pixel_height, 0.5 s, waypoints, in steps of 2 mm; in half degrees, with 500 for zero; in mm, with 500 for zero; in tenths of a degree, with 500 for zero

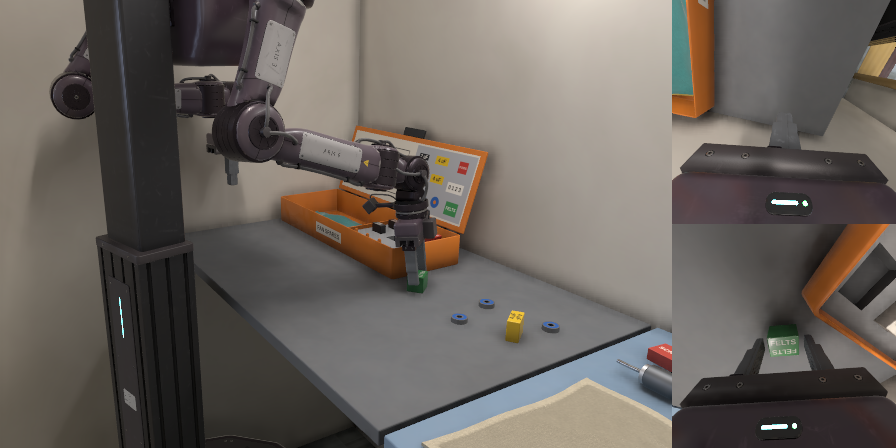R 168 444 1142, 13 99 -5, 35 0 93, 56. L -258 326 1478, 0 100 0, -76 0 -66, 0. Base. Camera 1278, 0 29 96, 100 -1 0

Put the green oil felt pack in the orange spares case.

R416272417500500500492 L231179476500500500503 B500500500
